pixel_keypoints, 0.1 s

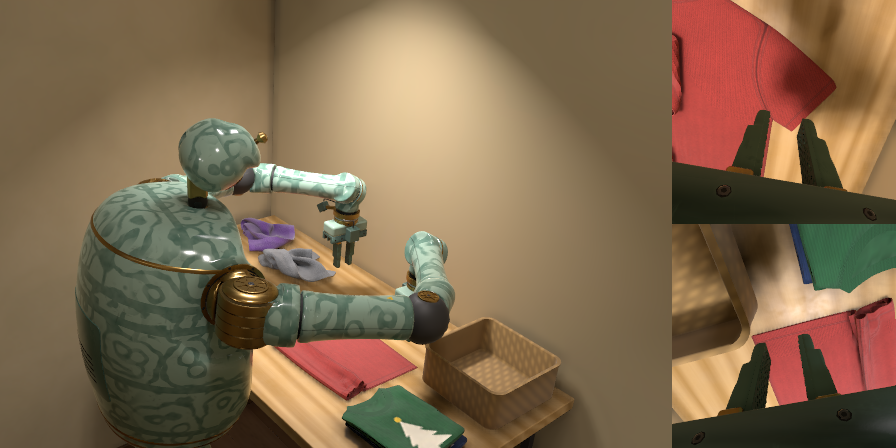R 178 249 1621, -8 91 42, -82 18 -55, 27. L 18 100 1917, -7 90 42, 83 -19 53, 27. Base. Camera 1041, 6 -91 -42

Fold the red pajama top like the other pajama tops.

R582604523583666522568675522 L513508514517563515503570514 B500500500
